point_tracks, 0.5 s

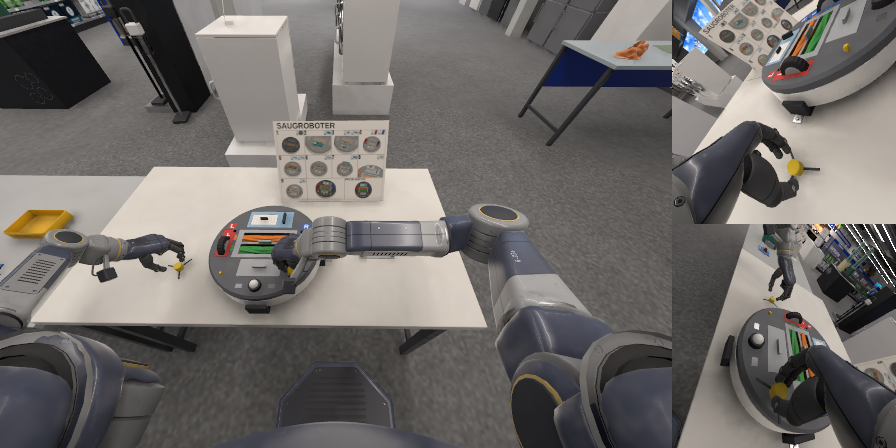R -119 121 601, 0 61 79, -88 -37 29, 18, tips 15 30 124, 23 62 125, 6 63 125, -10 43 56, -22 42 51. L -517 121 703, 0 61 79, -65 60 -47, 37, tips 15 -21 124, 24 -73 125, 6 -73 125, -10 -40 66, -22 -40 59. Base. Head 0 52. Camera 674, 0 -61 -79
0: (282.3, 244.1, 0.506)
1: (296.5, 271.2, 0.595)
2: (284.8, 265.1, 0.606)
3: (0.015, 0.030, 0.124)
4: (0.023, 0.062, 0.125)
5: (0.006, 0.063, 0.125)
6: (-0.010, 0.043, 0.056)
7: (-0.022, 0.042, 0.051)
10: (144.8, 240.5, 0.608)
11: (161.1, 268.0, 0.689)
12: (179.1, 255.6, 0.716)
13: (0.015, -0.021, 0.124)
14: (0.024, -0.073, 0.125)
15: (0.006, -0.073, 0.125)
16: (-0.010, -0.040, 0.066)
17: (-0.022, -0.040, 0.059)
base: (0.000, 0.000, 0.000)
head: (0.002, 0.907)

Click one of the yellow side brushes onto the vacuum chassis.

0: (284.2, 245.6, 0.517)
1: (295.6, 270.9, 0.609)
2: (288.7, 267.2, 0.615)
3: (0.016, 0.046, 0.119)
4: (0.022, 0.053, 0.122)
5: (0.006, 0.054, 0.121)
6: (-0.011, 0.043, 0.056)
7: (-0.021, 0.041, 0.051)
10: (144.9, 240.5, 0.608)
11: (161.2, 268.0, 0.689)
12: (179.2, 255.6, 0.716)
17: (-0.021, -0.039, 0.059)
